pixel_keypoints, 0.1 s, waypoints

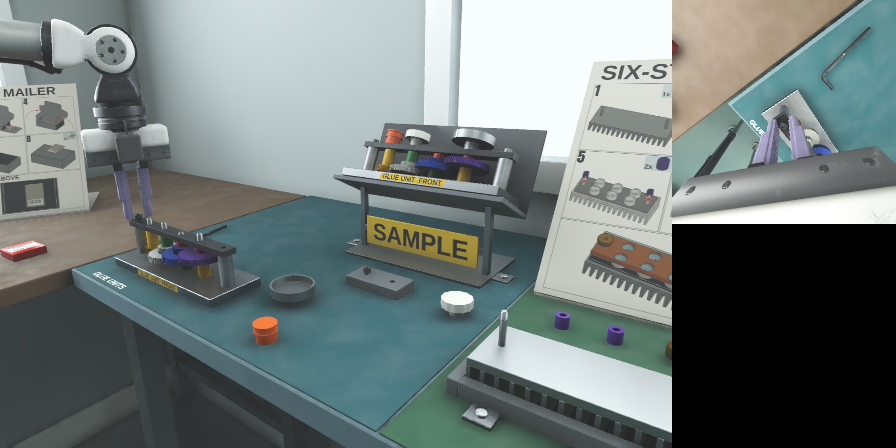R -298 -22 728, 4 95 30, 88 -18 43, 16. Base. Camera 269, -4 -95 -30

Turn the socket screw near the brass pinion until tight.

R289357500291481494314473505 B500500500
